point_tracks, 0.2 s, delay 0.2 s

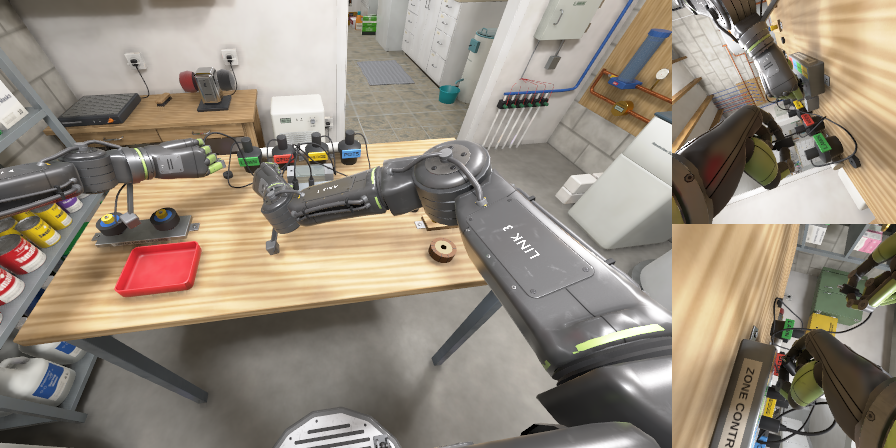R -137 -110 703, 31 -32 90, -91 -37 18, 0, tips 18 41 107, 19 50 108, 7 45 62, -10 43 56, -22 42 51. L -293 -150 627, 8 -40 91, -100 -4 7, 2, tips 18 -35 105, 18 -58 107, 6 -45 62, -10 -43 55, -22 -42 51. Base. Camera 503, 0 -67 -74
0: (256.4, 190.7, 0.595)
1: (285.9, 182.4, 0.701)
2: (279.2, 179.8, 0.704)
3: (0.018, 0.041, 0.107)
4: (0.019, 0.050, 0.108)
5: (0.007, 0.045, 0.062)
6: (-0.010, 0.043, 0.056)
7: (-0.022, 0.042, 0.051)
10: (177.6, 170.1, 0.517)
11: (204.8, 158.8, 0.628)
12: (213.9, 158.9, 0.626)
13: (0.018, -0.035, 0.105)
14: (0.018, -0.058, 0.107)
15: (0.006, -0.045, 0.062)
16: (-0.010, -0.043, 0.055)
17: (-0.022, -0.042, 0.051)
base: (0.000, 0.000, 0.000)

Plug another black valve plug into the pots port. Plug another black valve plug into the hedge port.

0: (248.1, 176.3, 0.553)
1: (281.0, 172.2, 0.660)
2: (274.1, 169.2, 0.664)
3: (0.021, 0.059, 0.094)
4: (0.023, 0.033, 0.094)
5: (0.007, 0.045, 0.063)
7: (-0.021, 0.041, 0.052)
10: (177.7, 170.2, 0.517)
11: (205.3, 158.8, 0.628)
12: (213.5, 159.0, 0.626)
13: (0.018, -0.043, 0.101)
14: (0.020, -0.048, 0.102)
15: (0.006, -0.046, 0.061)
16: (-0.010, -0.043, 0.054)
17: (-0.022, -0.043, 0.051)
